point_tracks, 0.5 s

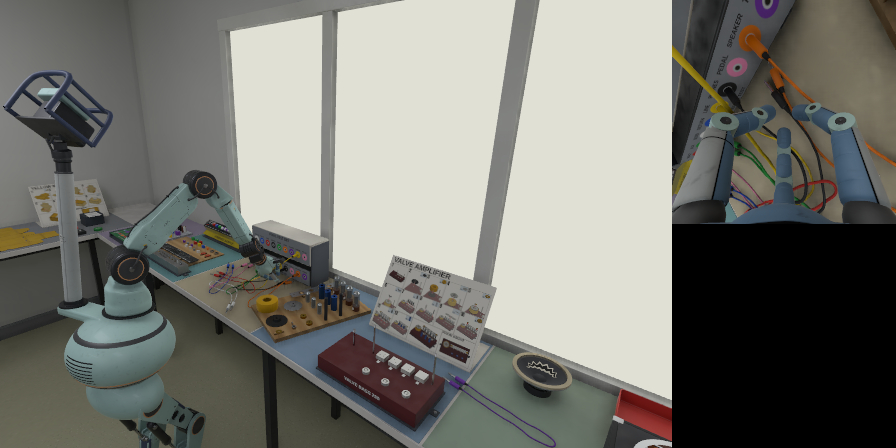R -290 254 1765, 31 61 73, -45 77 -44, 24, tips 0 -20 147, 17 10 146, -18 10 146. Base. Camera 857, 2 -95 -31
0: (263.0, 262.8, 1.677)
1: (276.9, 272.2, 1.775)
2: (272.0, 279.9, 1.755)
3: (0.000, -0.020, 0.147)
4: (0.017, 0.010, 0.146)
5: (-0.018, 0.010, 0.146)
base: (0.000, 0.000, 0.000)

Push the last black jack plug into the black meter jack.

0: (266.3, 264.9, 1.716)
1: (279.7, 273.9, 1.814)
2: (275.0, 281.4, 1.794)
3: (0.000, -0.020, 0.146)
4: (0.017, 0.009, 0.146)
5: (-0.018, 0.010, 0.147)
